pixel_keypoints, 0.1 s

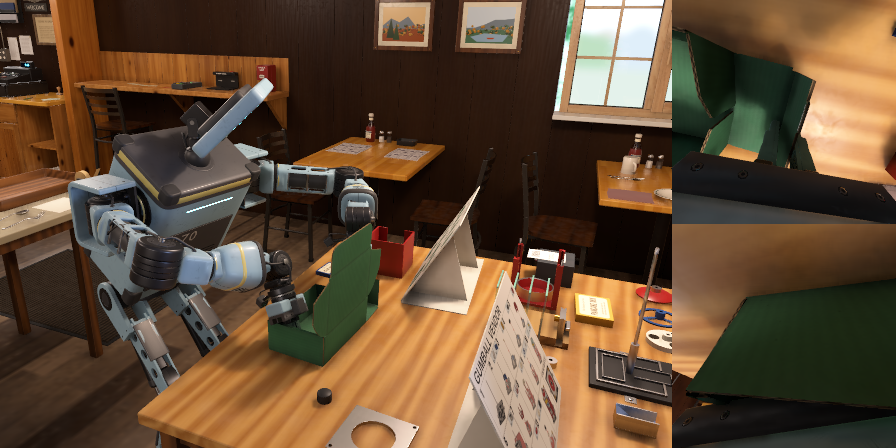R -90 302 1335, 31 95 -7, 45 -8 89, 5. L 57 184 1578, -2 95 31, 47 -27 84, 15. Base. Camera 759, 1 -94 -34

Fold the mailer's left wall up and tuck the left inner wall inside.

R447624503459697500466690505 L520541499521595499517600504 B500500500
